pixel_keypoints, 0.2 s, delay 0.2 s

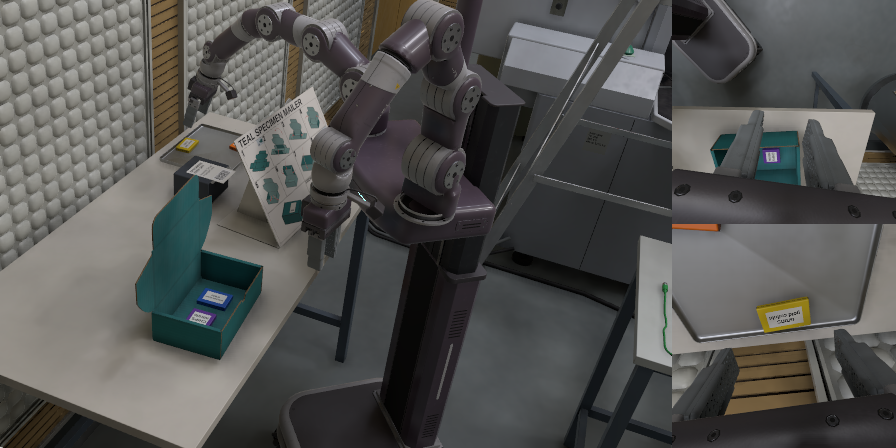R -422 -326 2221, -38 72 58, -27 51 -81, 94. L -25 60 1373, -10 82 56, -50 44 -74, 40. Base. Camera 1125, 11 -83 -55

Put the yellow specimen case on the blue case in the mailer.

R366306511364342511348366511 L491466500 B500500500
